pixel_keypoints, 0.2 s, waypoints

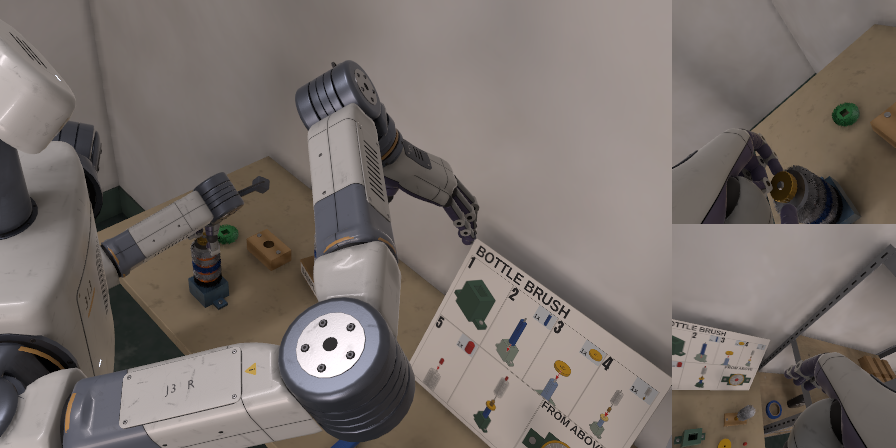R 98 3 1084, -3 76 65, 99 -6 11, 96, tips 15 -12 123, 21 106 124, 4 106 125, -13 107 122, -28 104 102. L -263 39 1743, -3 76 65, 59 54 -60, 19, tips 17 -23 107, 17 -70 108, 7 -43 74, -10 -40 66, -21 -39 60. Base. Camera 2116, 3 -76 -65

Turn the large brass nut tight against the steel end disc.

R587384500 L364458501372534501364521499t501495500i500500500m500500500r500500500l500500500 B500500500
